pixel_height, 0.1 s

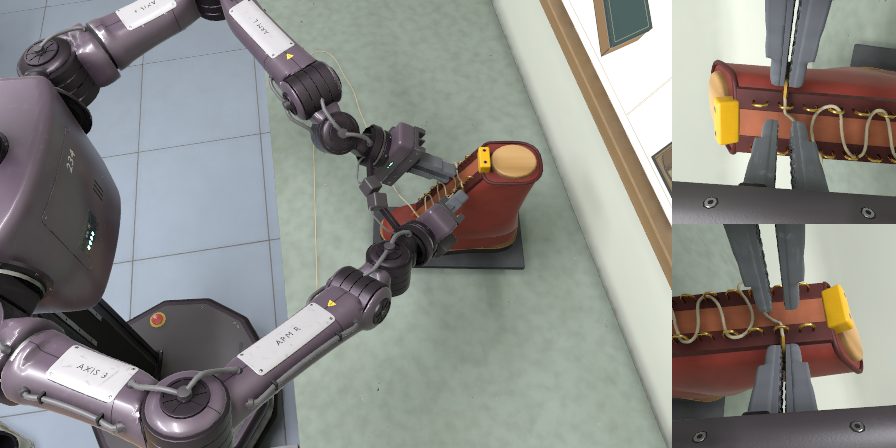R 137 867 553, 59 31 75, 49 -87 -3, 2. L 119 857 603, 87 49 -7, -49 87 3, 9. Base. Camera 1103, -7 86 51, 100 8 0

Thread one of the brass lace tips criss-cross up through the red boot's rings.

R458203237500500500498 L444171246499503500504 B500500500
